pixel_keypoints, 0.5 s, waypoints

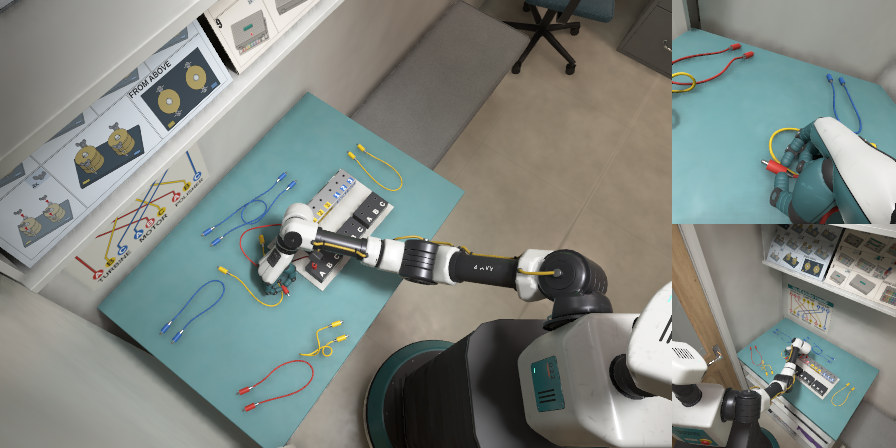R -144 174 1308, 13 61 78, -81 52 -28, 2, tips 18 33 107, 19 55 109, 7 44 66, -10 41 59, -21 40 53. Base. Camera 1272, 5 -41 -91

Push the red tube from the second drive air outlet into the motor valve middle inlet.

R439562488451601483447605484t500503498i501494497m500501497r500500500l500500499 B500500500
